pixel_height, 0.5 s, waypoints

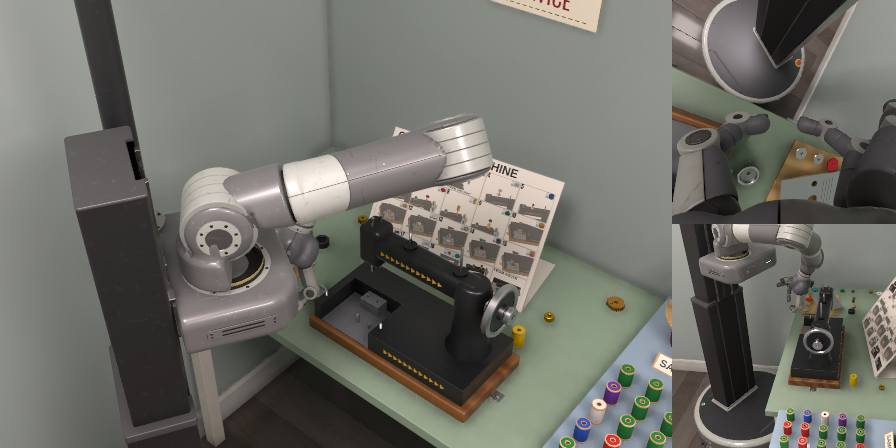R -161 1214 1291, -35 91 -24, -92 -28 28, 33, tips 0 -30 158, 30 125 157, 0 27 160, -30 125 157. Base. Camera 1321, -1 62 79, 100 2 0

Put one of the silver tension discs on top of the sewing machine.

R257278052535466464500t500500500i500500500m500500500r500500500 B500500500
